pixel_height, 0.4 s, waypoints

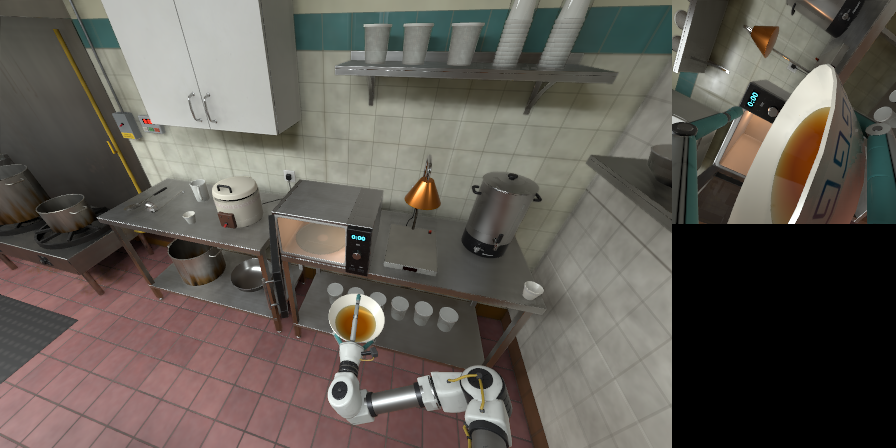R 77 824 576, 19 4 98, -1 100 -4, 140, tips 0 -76 199, 67 39 200, -66 38 199. Base. Head 0 36. Camera 984, 0 59 81, 100 0 0

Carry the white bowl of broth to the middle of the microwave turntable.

R357310161499500500485t500499500i495495501m505495501 B530494511
